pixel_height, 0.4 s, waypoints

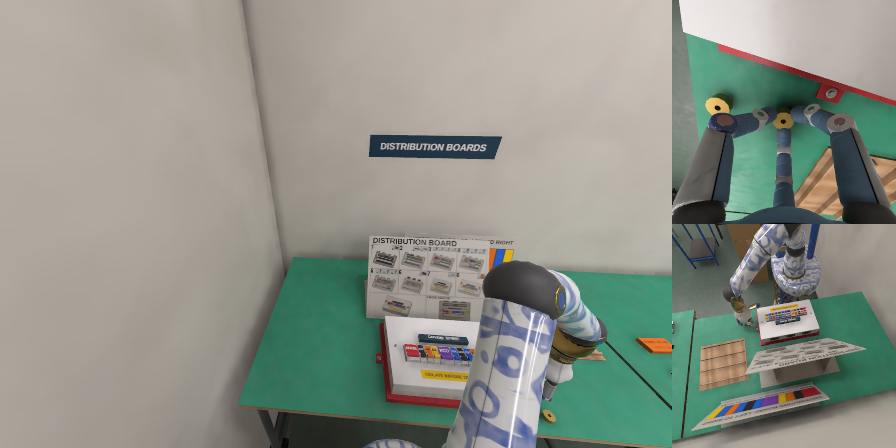R 540 700 314, 0 100 1, 30 -1 95, 19, tips 0 -18 145, 15 8 145, -14 8 145. Base. Camera 720, 0 51 86, 100 0 0

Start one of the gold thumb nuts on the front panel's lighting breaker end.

R534374058500493500485t500509496i488494494m512493493
